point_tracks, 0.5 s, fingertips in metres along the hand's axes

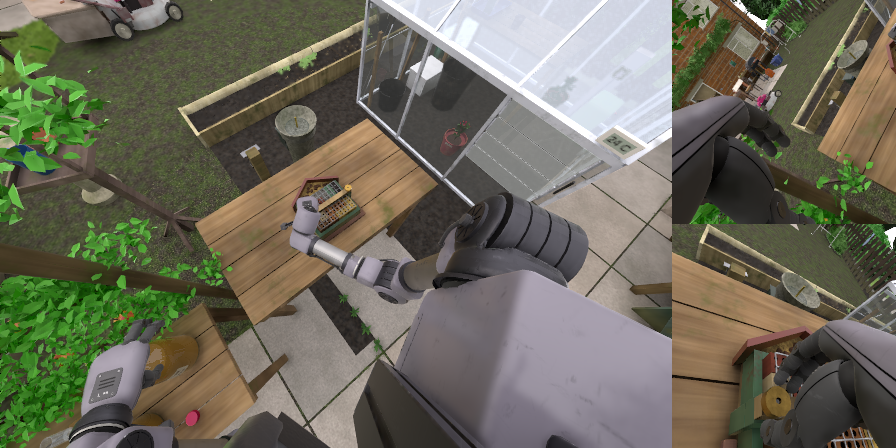R -122 -35 909, 1 37 93, -18 -91 36, 36, tips 15 21 125, 23 72 125, 5 72 125, -11 40 66, -27 38 60. L -377 259 470, -29 17 94, 18 98 -12, 72, tips 15 -4 124, 24 -90 126, 5 -90 125, -11 -40 66, -27 -38 59. Base. Head -60 69. Camera 954, 0 -36 -93
0: (300.5, 200.8, 0.797)
1: (305.9, 220.6, 0.899)
2: (304.0, 208.3, 0.919)
3 thumb: (0.015, 0.021, 0.125)
4 index: (0.023, 0.072, 0.125)
5 middle: (0.005, 0.072, 0.125)
6 ring: (-0.011, 0.040, 0.066)
7 little: (-0.027, 0.038, 0.060)
10: (119.8, 372.8, 0.357)
11: (157.0, 369.4, 0.464)
12: (153.6, 323.8, 0.475)
13 thumb: (0.015, -0.004, 0.124)
14 index: (0.024, -0.090, 0.126)
15 middle: (0.005, -0.090, 0.125)
16 ring: (-0.011, -0.040, 0.066)
17 little: (-0.027, -0.038, 0.059)
base: (0.000, 0.000, 0.000)
head: (-1.050, 1.200)

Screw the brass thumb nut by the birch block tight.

0: (300.5, 200.9, 0.797)
1: (311.2, 216.4, 0.905)
2: (298.5, 212.0, 0.912)
3 thumb: (0.015, 0.021, 0.124)
4 index: (0.022, 0.072, 0.125)
10: (119.8, 372.6, 0.357)
11: (156.9, 369.3, 0.464)
12: (153.5, 323.7, 0.475)
